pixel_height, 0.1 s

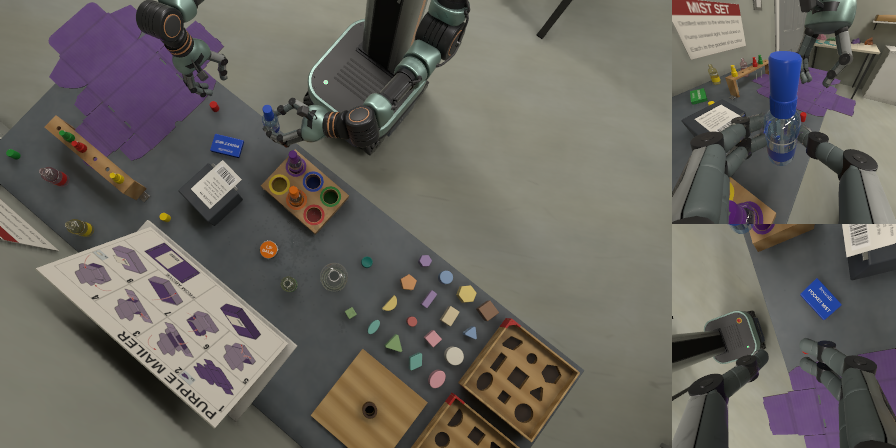R -303 1123 555, 24 97 -9, -80 14 -58, 34, tips 0 -26 146, 12 25 147, -12 25 147. L -148 1110 445, -90 38 20, 23 2 97, 29, tips 0 21 144, 12 -25 147, -12 -24 146. Base. Camera 1303, 0 99 17, 100 0 0

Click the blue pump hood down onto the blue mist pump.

R206081177498454516499t500500500i500500500m500500500 L285129222500495501485t500472487i500526490m500525490 B500500500
